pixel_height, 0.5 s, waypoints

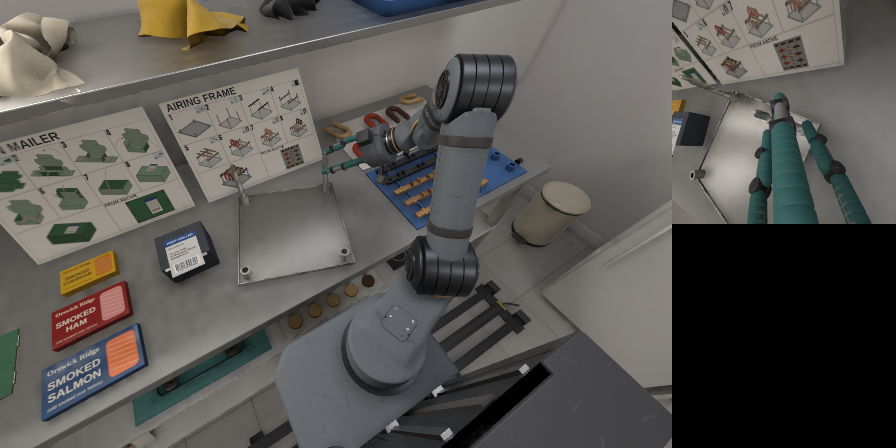R -18 549 628, -77 58 26, 32 0 95, 52. Base. Camera 668, 0 81 59, 100 0 0

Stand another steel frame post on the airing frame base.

R391149138500563500500 B500500500
